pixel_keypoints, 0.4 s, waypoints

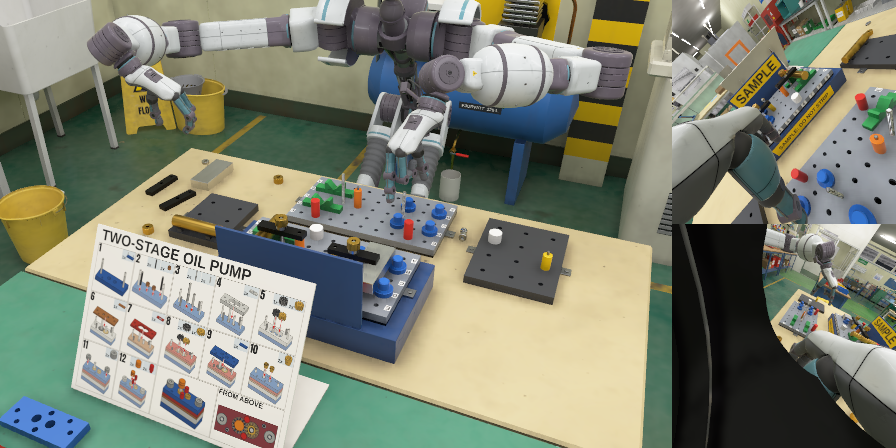R -440 -275 1729, 6 75 66, 92 21 -32, 74, tips 22 11 154, 34 105 155, 9 105 155. L 162 -90 1452, 9 88 46, 64 -41 65, 80, tips 21 11 153, 22 -125 154, 8 -54 93. Base. Camera 877, -1 -83 -55

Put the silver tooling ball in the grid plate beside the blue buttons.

R327288500322342501353351499t500500500i500500500m500500500 L578362508593432492572446507t500481501i500519501m500500500 B500500500
